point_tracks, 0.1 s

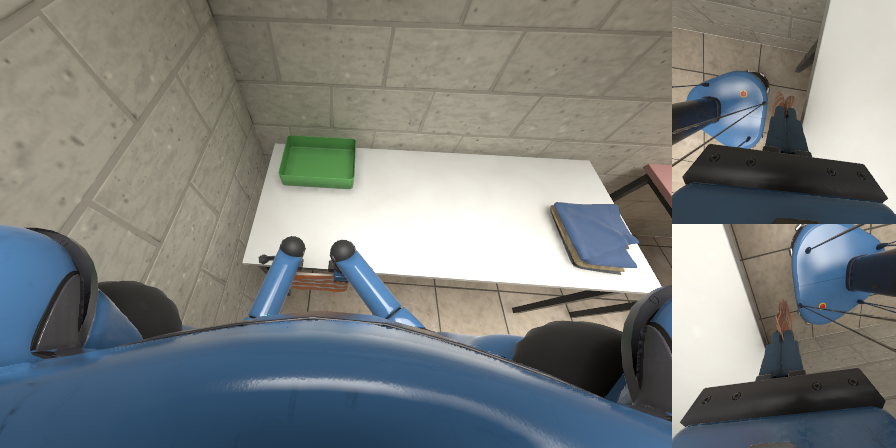R 21 198 889, 0 51 86, -9 85 -51, 5. L -185 181 899, -24 48 84, 8 -86 51, 4. Base. Head 5 62. Camera 944, 0 -47 -88
0: (341.1, 263.9, 0.786)
1: (340.7, 272.3, 0.895)
2: (340.2, 278.5, 0.883)
10: (289.2, 259.4, 0.797)
11: (287.4, 267.4, 0.905)
12: (286.2, 273.3, 0.893)
base: (0.000, 0.000, 0.000)
head: (0.086, 1.081)

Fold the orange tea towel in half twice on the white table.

0: (342.1, 257.8, 0.806)
1: (341.3, 267.4, 0.914)
2: (340.9, 273.8, 0.900)
10: (291.6, 254.4, 0.818)
11: (288.6, 263.6, 0.923)
12: (287.6, 268.5, 0.912)
